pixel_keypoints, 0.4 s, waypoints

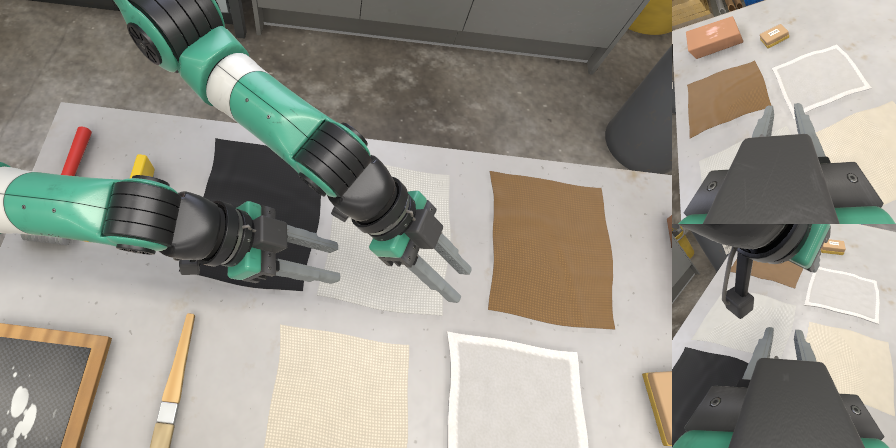R -10 48 630, 73 23 65, 6 92 -39, 30. L 154 72 627, 64 57 51, -43 82 -37, 30. Base. Camera 765, 4 -39 -92

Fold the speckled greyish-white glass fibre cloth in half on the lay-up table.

R423566655 L552547652 B500500500
